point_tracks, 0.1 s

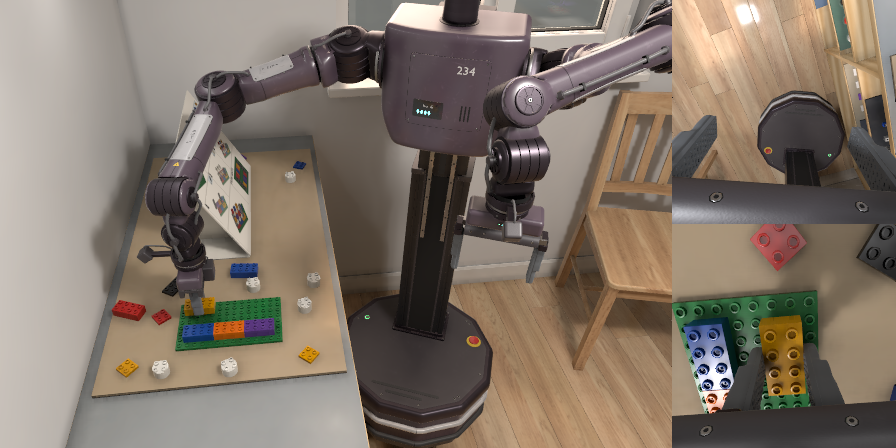R -299 173 1198, 0 79 62, -12 -61 78, 31. L 258 71 905, 0 78 62, -96 -18 23, 110. Base. Camera 1730, 0 -78 -62
0: (189.2, 261.3, 1.124)
1: (197.3, 310.6, 1.179)
2: (199.0, 293.8, 1.218)
10: (505.6, 207.7, 0.830)
11: (451.8, 258.1, 0.919)
12: (532.3, 273.9, 0.890)
base: (0.000, 0.000, 0.000)

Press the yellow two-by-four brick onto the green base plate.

0: (189.5, 263.7, 1.128)
1: (198.1, 307.4, 1.195)
2: (198.8, 300.8, 1.211)
10: (505.4, 208.1, 0.830)
11: (451.7, 258.5, 0.919)
12: (532.2, 274.2, 0.890)
